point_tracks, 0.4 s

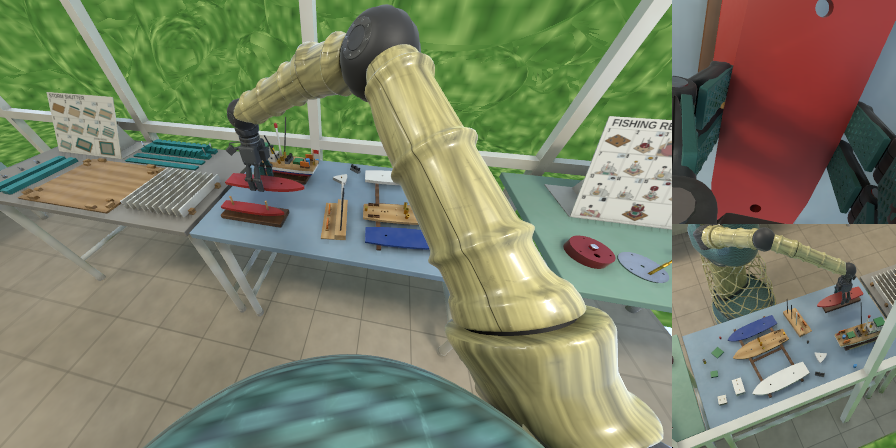R -274 -160 828, 1 71 70, 20 -69 70, 75. Base. Camera 1409, 0 -71 -71
0: (252.2, 149.2, 0.743)
1: (255.2, 187.3, 0.794)
2: (266.3, 172.9, 0.861)
base: (0.000, 0.000, 0.000)

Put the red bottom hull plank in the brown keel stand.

0: (233.0, 162.3, 0.738)
1: (237.9, 198.9, 0.793)
2: (249.4, 185.0, 0.852)
